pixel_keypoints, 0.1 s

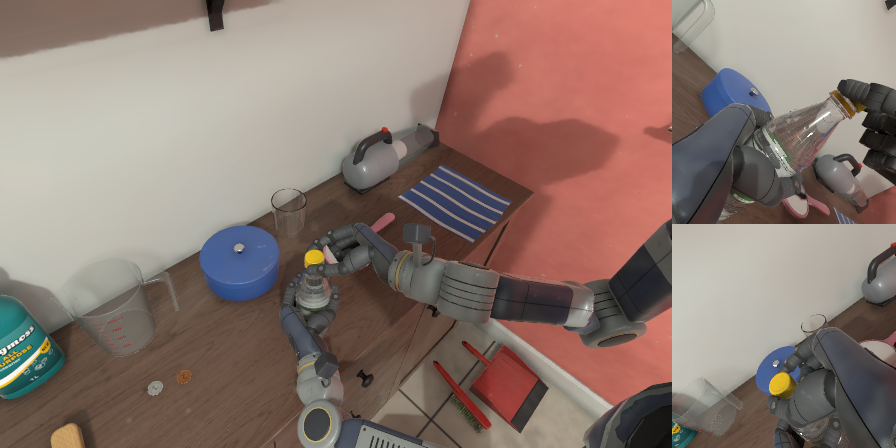R -34 54 630, -93 28 23, -3 -70 71, 14, tips 15 26 124, 15 64 126, 7 45 62, -10 43 56, -22 41 51. L -27 111 719, 42 -62 66, 90 35 -24, 35, tips 17 -24 123, 21 -84 126, 4 -64 127, -12 -72 122, -28 -91 109. Camera 696, 7 -71 -70

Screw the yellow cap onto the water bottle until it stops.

R551530484477557508478542493t502517496i503482494m500500500r500500500l501500500 L455674500494596507473585499t501484496i500500500m500511496r500502500l500502501
